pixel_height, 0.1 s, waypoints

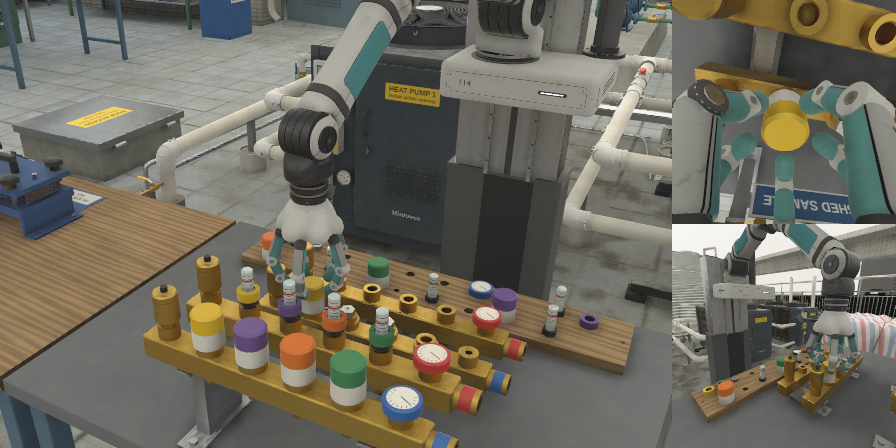R -41 578 931, 0 100 -1, 33 -1 -94, 53, tips 0 -34 146, 32 -10 146, 20 28 146, -20 28 146, -33 -10 146. Base. Camera 712, 0 45 89, 100 0 0

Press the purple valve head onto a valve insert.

R321248192501501500501t500499500i501499500m500500501r500500501l500499500 B500501500
